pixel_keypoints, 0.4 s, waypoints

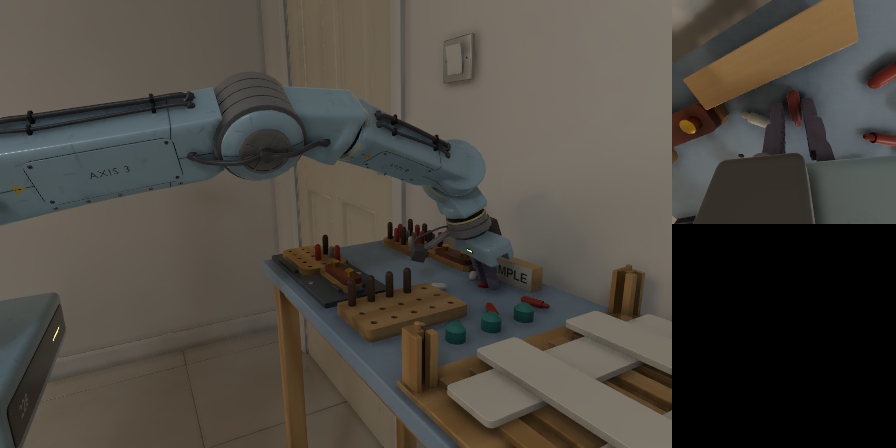R 252 89 723, 37 88 28, 22 21 -95, 18. Base. Camera 278, -4 -97 -23

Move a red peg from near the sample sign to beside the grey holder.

R627483500644574489650580512 B500500500
